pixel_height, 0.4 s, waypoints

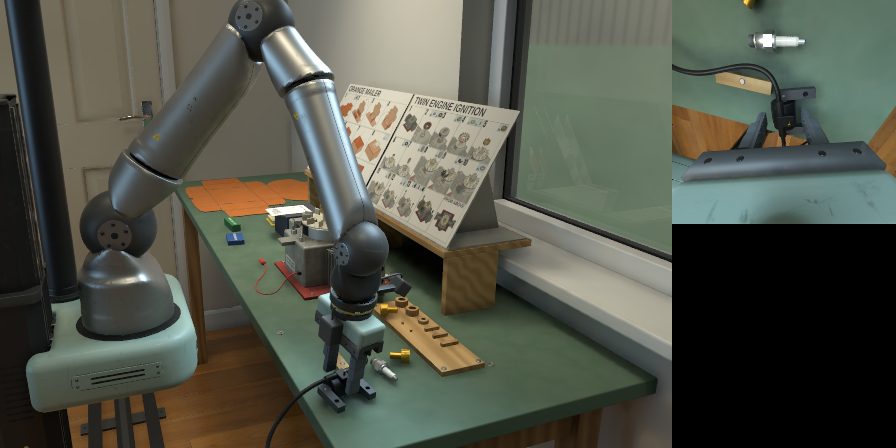R 6 500 845, -13 98 15, 58 19 -79, 49. Base. Camera 539, 0 29 96, 100 0 0

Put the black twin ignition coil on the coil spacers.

R340381025 B500500500
